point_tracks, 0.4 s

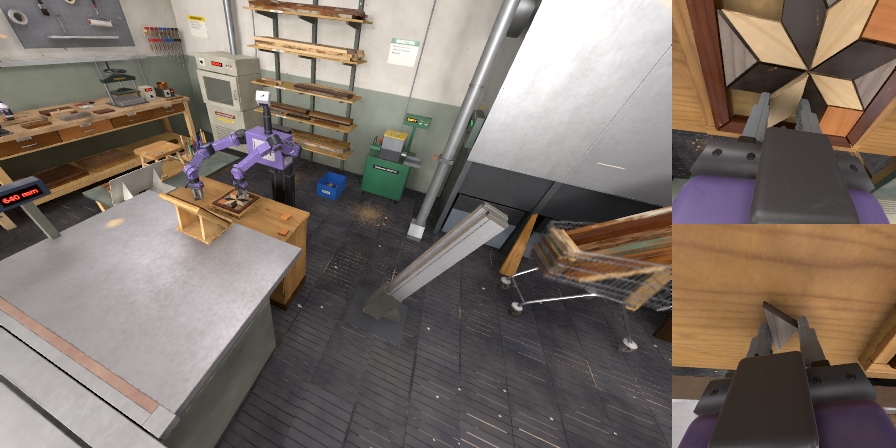R -1031 -213 1811, -10 76 64, 99 14 -2, 37. L -705 -213 1816, -9 77 64, -91 -32 25, 37. Base. Camera 1115, 10 -77 -64
0: (193.7, 180.8, 1.735)
1: (194.4, 194.2, 1.812)
2: (201.7, 195.3, 1.811)
10: (239.0, 180.8, 1.739)
11: (238.5, 193.6, 1.823)
12: (244.7, 195.8, 1.809)
base: (0.000, 0.000, 0.000)

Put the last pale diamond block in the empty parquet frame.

0: (193.7, 180.8, 1.735)
1: (195.0, 194.3, 1.812)
2: (201.1, 195.2, 1.811)
10: (239.0, 181.1, 1.741)
11: (237.7, 193.6, 1.826)
12: (245.5, 196.4, 1.808)
